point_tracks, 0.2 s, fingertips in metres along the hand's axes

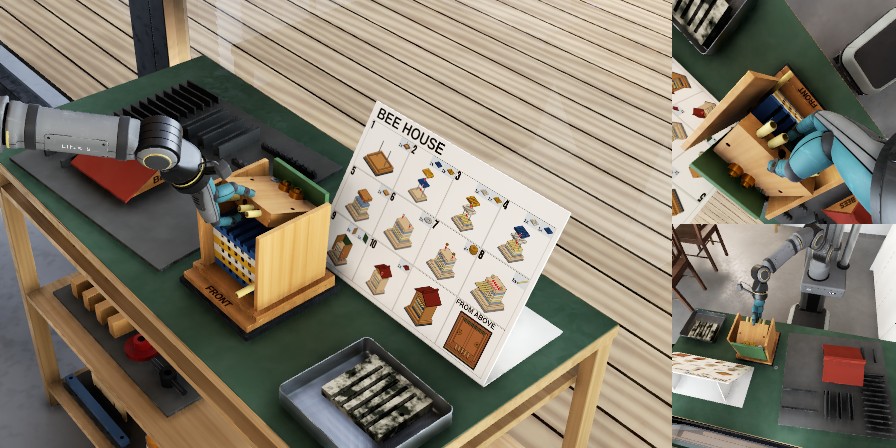R -143 -34 1604, 71 -9 70, -27 88 39, 18, tips 11 24 104, 14 54 105, 4 55 105. Base. Camera 1131, 1 -80 -60
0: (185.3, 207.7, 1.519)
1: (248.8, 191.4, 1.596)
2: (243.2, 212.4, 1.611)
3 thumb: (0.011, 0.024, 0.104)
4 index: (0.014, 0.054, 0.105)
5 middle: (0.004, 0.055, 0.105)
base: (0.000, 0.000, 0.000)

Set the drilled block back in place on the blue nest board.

0: (181.1, 220.2, 1.525)
1: (244.6, 198.2, 1.597)
2: (242.7, 210.7, 1.608)
3 thumb: (0.017, 0.056, 0.090)
4 index: (0.016, 0.033, 0.096)
5 middle: (0.004, 0.044, 0.101)
